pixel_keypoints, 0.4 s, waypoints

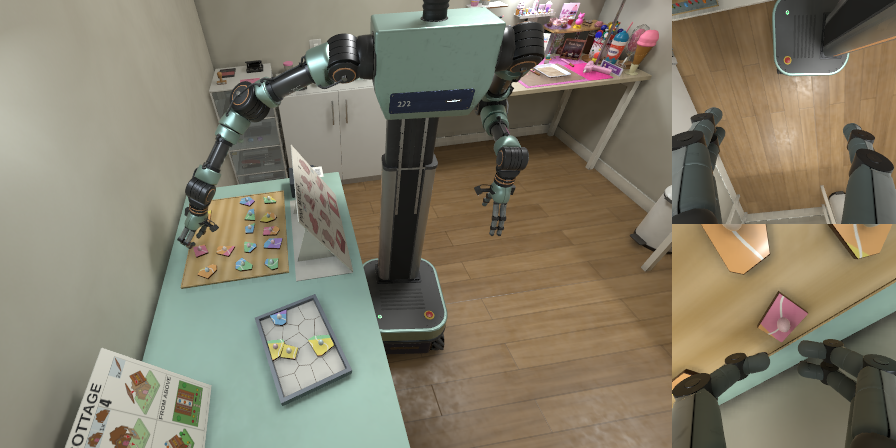R -507 60 1249, -34 71 62, -35 51 -78, 26, tips 0 -22 129, 12 21 130, -12 21 130. L 533 -25 1205, 3 73 69, 7 -69 72, 126, tips 0 75 145, 12 -74 147, -12 -74 147. Base. Camera 930, -5 -72 -69

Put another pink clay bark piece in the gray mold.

R363489491363520489356529495t500500500i500500500m500499500 L665450496650470496661514497 B500502498
